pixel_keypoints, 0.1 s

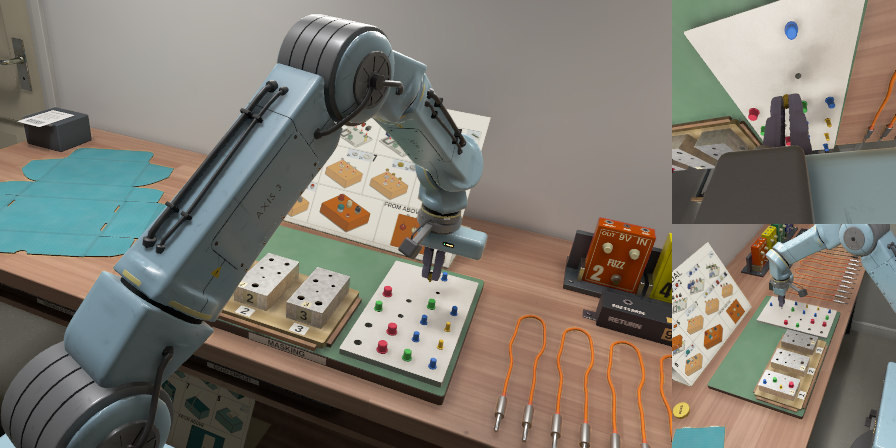R 158 78 949, -7 87 48, 91 25 -32, 5. Base. Camera 1441, 6 -88 -47

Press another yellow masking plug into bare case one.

R577455489561550489573554491 B500500500
